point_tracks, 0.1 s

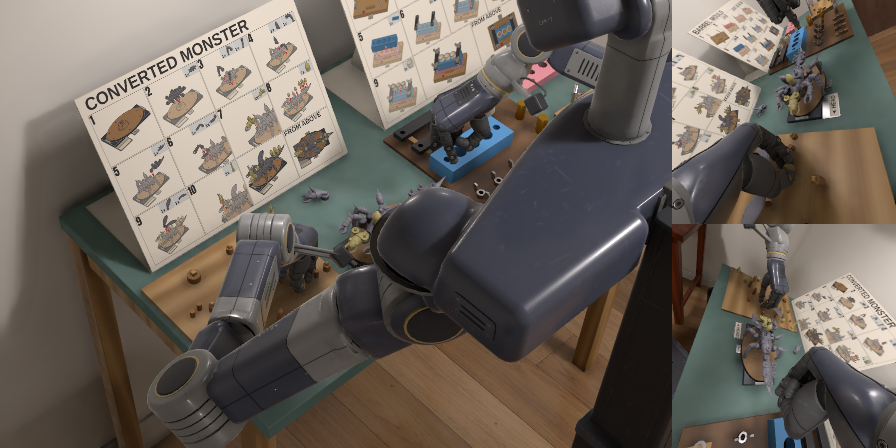R 191 -109 1784, -1 68 73, -98 14 -14, 0, tips 21 44 80, 18 47 124, 6 43 74, -10 40 66, -22 39 59. L -55 86 1708, -1 70 72, -26 69 -67, 7, tips 15 -36 124, 24 -58 126, 6 -58 125, -10 -41 61, -22 -40 55. Base. Camera 1345, 1 -68 -73
0: (459.8, 98.4, 1.696)
1: (458.9, 154.6, 1.785)
2: (447.0, 156.2, 1.782)
3: (0.021, 0.044, 0.080)
4: (0.018, 0.047, 0.124)
5: (0.006, 0.043, 0.074)
6: (-0.010, 0.040, 0.066)
7: (-0.022, 0.039, 0.059)
10: (298.9, 225.0, 1.622)
11: (297.3, 285.2, 1.699)
12: (302.1, 272.6, 1.718)
13: (0.015, -0.036, 0.124)
14: (0.024, -0.058, 0.126)
15: (0.006, -0.058, 0.125)
16: (-0.010, -0.041, 0.061)
17: (-0.022, -0.040, 0.055)
base: (0.000, 0.000, 0.000)

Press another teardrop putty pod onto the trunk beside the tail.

0: (459.8, 98.4, 1.696)
1: (458.9, 154.5, 1.785)
2: (446.9, 156.2, 1.783)
3: (0.021, 0.044, 0.081)
4: (0.018, 0.047, 0.125)
7: (-0.022, 0.039, 0.060)
10: (298.4, 216.4, 1.609)
11: (297.5, 275.9, 1.688)
12: (301.1, 266.5, 1.702)
13: (0.016, -0.040, 0.123)
14: (0.023, -0.055, 0.125)
15: (0.006, -0.057, 0.125)
17: (-0.021, -0.041, 0.055)
